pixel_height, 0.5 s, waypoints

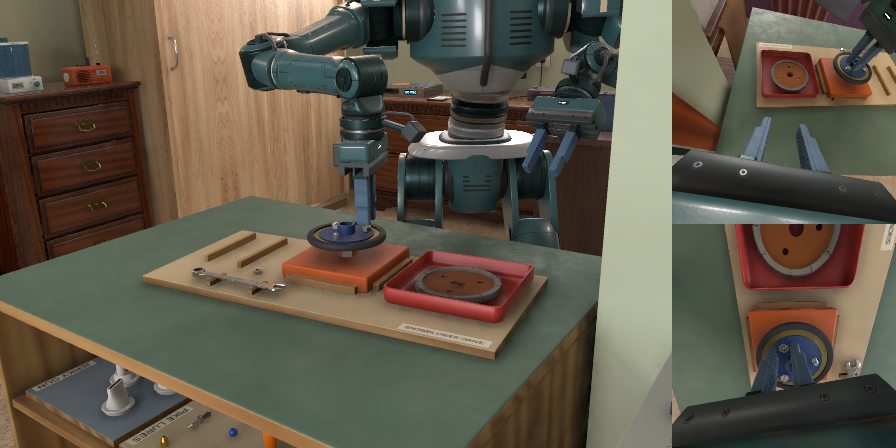R 35 293 992, 1 100 0, -32 0 -95, 18. L 321 238 1045, -50 70 -51, -70 1 71, 36. Base. Camera 396, -1 30 96, 100 4 0

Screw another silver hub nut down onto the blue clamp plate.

R365219093500405500500 L541164158500500500500 B500500500
